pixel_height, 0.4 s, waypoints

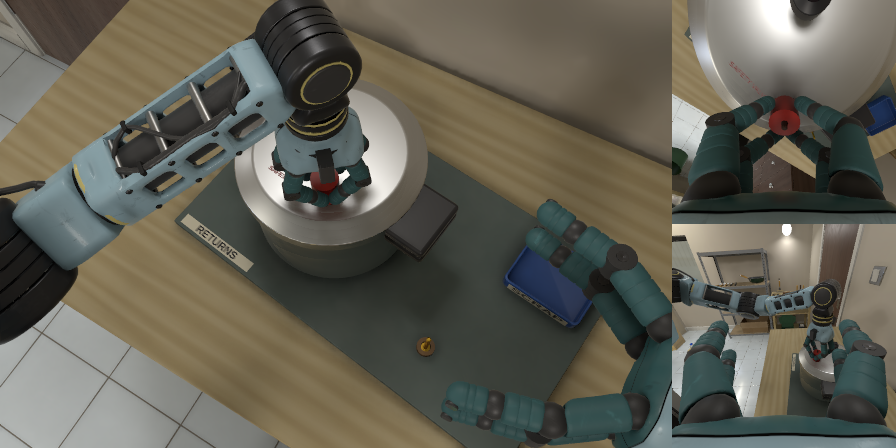R 93 371 98, -86 7 51, 51 4 86, 112, tips 19 -66 131, 19 66 131, -19 66 131, -19 -66 131. L -40 595 309, 0 100 0, 98 0 19, 19, tips 19 18 130, 19 -17 131, -19 -6 129, -19 8 129. Base. Camera 807, -4 92 40, 100 5 0

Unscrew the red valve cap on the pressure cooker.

R509311436500500500500 L324182213500500500495t499500501i500505500m500499502r500501502 B500500500
